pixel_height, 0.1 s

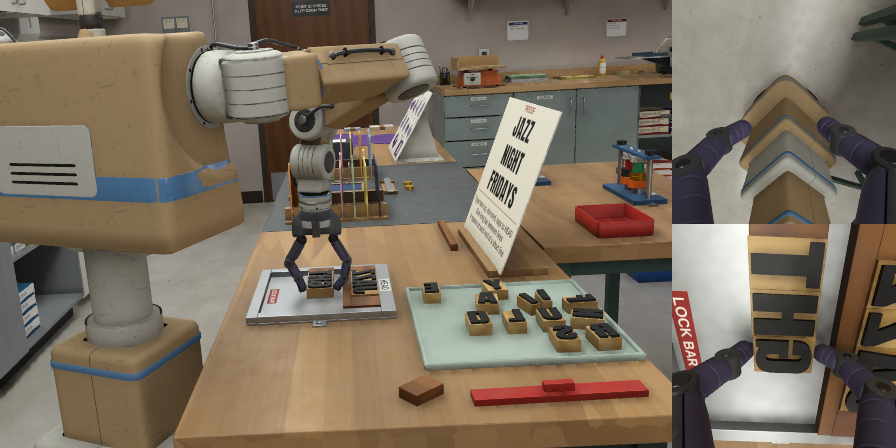R -55 441 1280, -1 100 0, 100 1 -1, 50, tips 0 -34 146, 0 33 146. L -537 350 1507, 0 100 1, 93 0 37, 56, tips 0 37 146, 0 -36 147. Base. Camera 467, -1 25 97, 100 6 0

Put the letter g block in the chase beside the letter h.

R319283026500500500504t500498500i500502500 L100221117500500500501t500500500i500500500
